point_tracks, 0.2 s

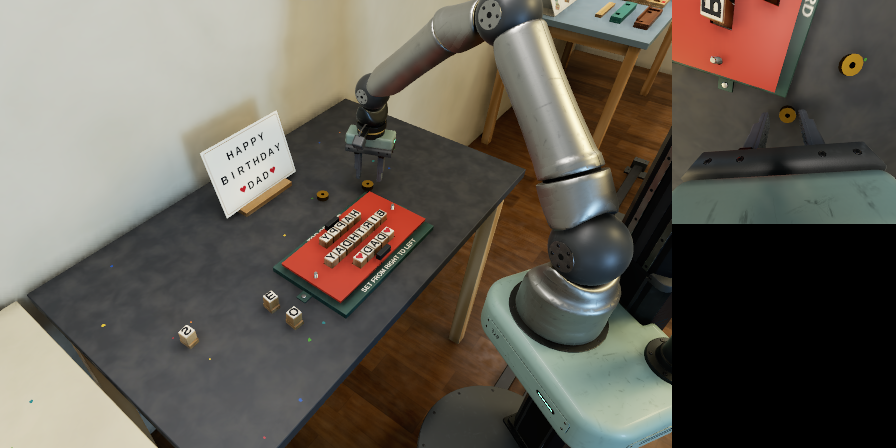R 82 -123 1236, 1 74 67, -96 -18 21, 42. Base. Camera 786, 0 -74 -68
0: (370.0, 131.3, 1.156)
1: (380.2, 175.3, 1.230)
2: (356.0, 171.3, 1.243)
base: (0.000, 0.000, 0.000)

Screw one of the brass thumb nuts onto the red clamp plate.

0: (369.6, 132.4, 1.171)
1: (379.7, 175.0, 1.247)
2: (355.4, 172.3, 1.256)
